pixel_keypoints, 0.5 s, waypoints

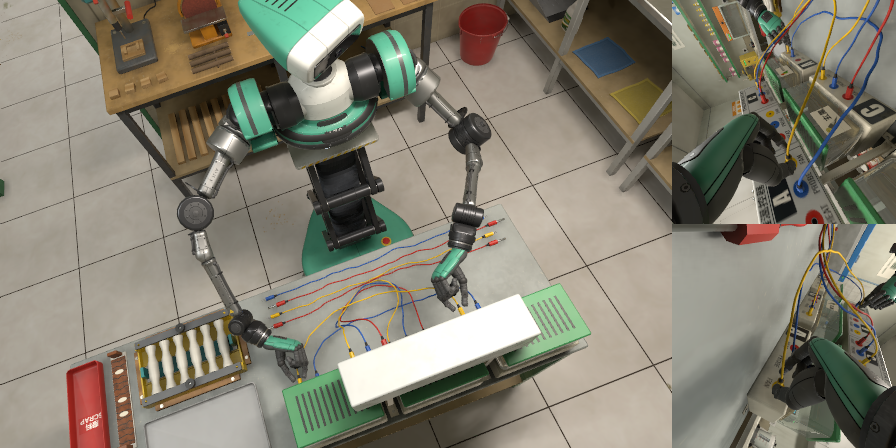R -108 429 1294, 32 95 -7, 95 -31 11, 7, tips 15 31 125, 15 63 126, 7 44 74, -10 40 65, -21 38 58. L 303 198 1136, 38 92 -6, 93 -38 -1, 7, tips 15 -31 125, 16 -63 126, 7 -44 72, -10 -41 64, -22 -40 57. Base. Camera 1370, -12 -45 -88

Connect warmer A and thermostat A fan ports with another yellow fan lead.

R448662499458725499464721498t500510500i502488500m500500500r500500501l500501501 L601551501624614501617619501t500490500i501510500m499501502r500500501l500501502 B500500500
